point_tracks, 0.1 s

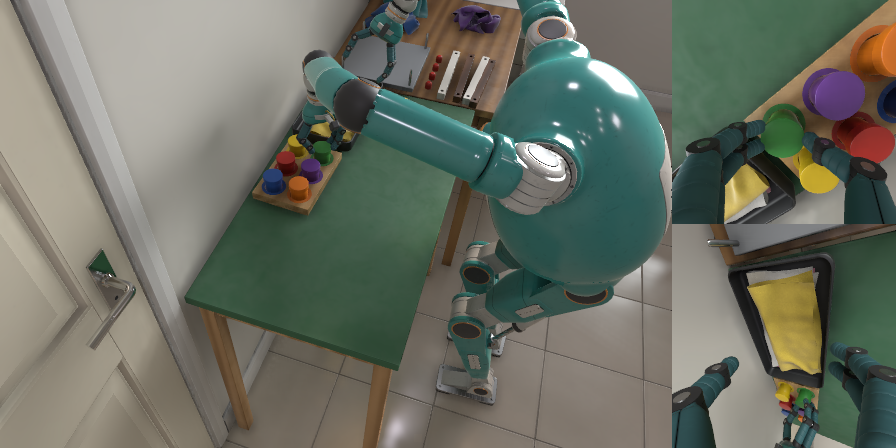R 80 -439 1524, -49 68 54, 82 58 1, 100, tips 0 -59 146, 12 58 147, -12 57 147. L -37 -199 1409, 1 65 76, -90 33 -28, 38, tips 0 28 144, 12 -28 146, -12 -28 146. Base. Camera 1009, 1 -65 -76
0: (387.4, 25.8, 1.460)
1: (346.1, 51.2, 1.524)
2: (381.4, 76.4, 1.525)
3: (0.000, -0.059, 0.146)
4: (0.012, 0.058, 0.147)
5: (-0.012, 0.057, 0.147)
10: (319.2, 106.9, 1.318)
11: (310.0, 148.3, 1.401)
12: (330.8, 141.6, 1.417)
13: (0.000, 0.028, 0.144)
14: (0.012, -0.028, 0.146)
15: (-0.012, -0.028, 0.146)
base: (0.000, 0.000, 0.000)

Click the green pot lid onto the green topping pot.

0: (387.3, 25.8, 1.460)
1: (346.0, 51.3, 1.524)
2: (381.4, 76.5, 1.525)
5: (-0.012, 0.058, 0.147)
10: (319.2, 109.2, 1.324)
11: (312.8, 149.5, 1.409)
12: (328.2, 144.5, 1.421)
13: (0.000, -0.004, 0.131)
14: (0.012, -0.001, 0.136)
15: (-0.012, -0.001, 0.137)
